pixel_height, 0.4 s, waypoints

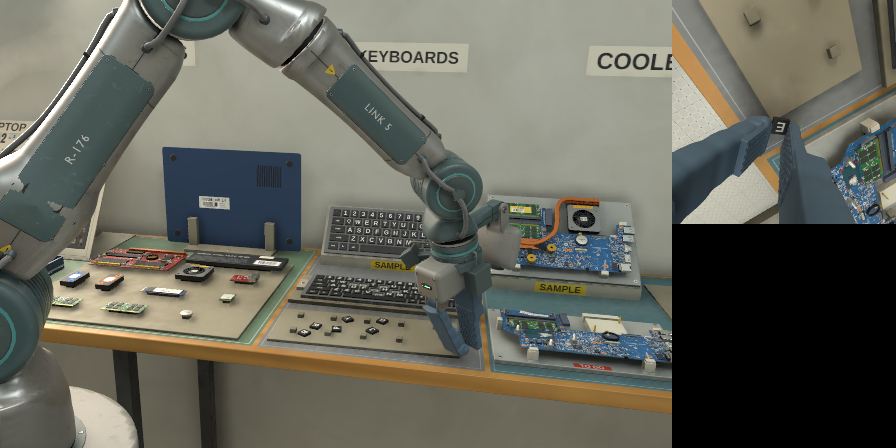R 198 396 790, 23 96 16, 77 -28 58, 14. Base. Camera 427, 1 27 96, 100 -2 0

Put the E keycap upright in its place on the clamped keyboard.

R461307070496477487498
